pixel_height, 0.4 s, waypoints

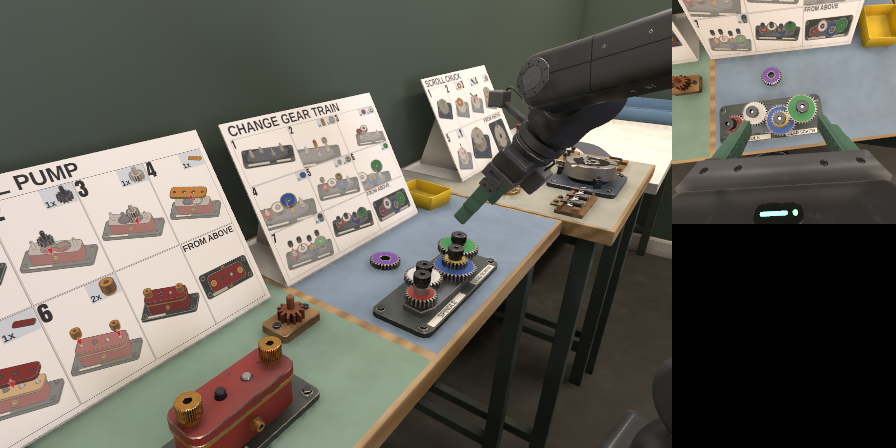R 227 288 692, -40 84 37, 67 0 74, 93. Camera 442, 0 42 91, 100 1 0

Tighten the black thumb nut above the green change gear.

R478204154500500500517
